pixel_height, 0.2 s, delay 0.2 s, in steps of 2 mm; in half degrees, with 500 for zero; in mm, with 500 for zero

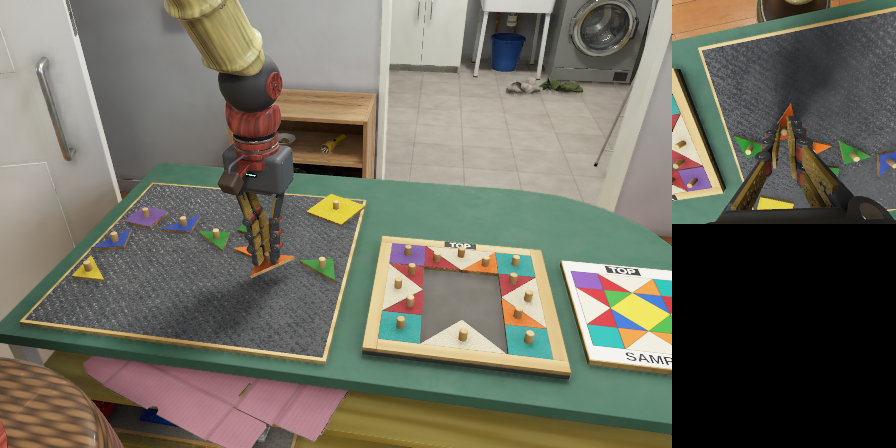R -116 507 700, 0 100 0, -95 0 30, 10. Camera 1430, -1 55 84, 100 1 0

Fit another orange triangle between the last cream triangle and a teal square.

R315254468500502500497
